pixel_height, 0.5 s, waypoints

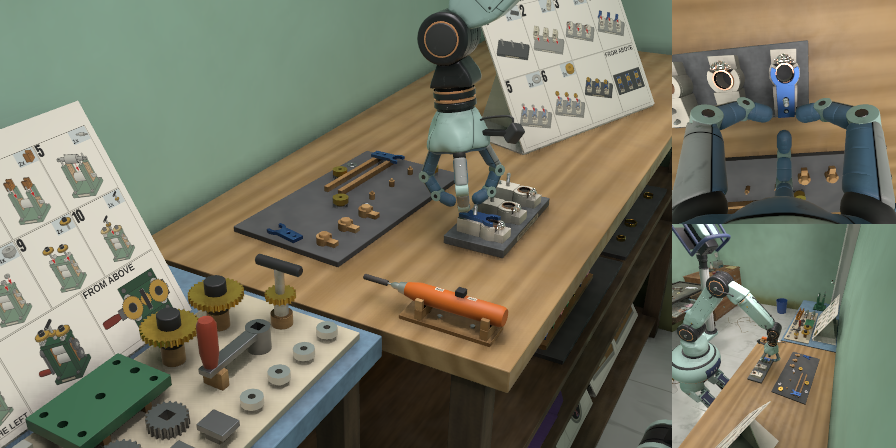R 179 533 1087, 11 98 -15, -92 5 -39, 29, tips 0 -23 133, 20 12 132, -19 11 133. Base. Camera 584, -1 46 89, 100 2 0

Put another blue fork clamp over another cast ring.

R404161049511496508501t500499500i500500500m499500500 B500500500
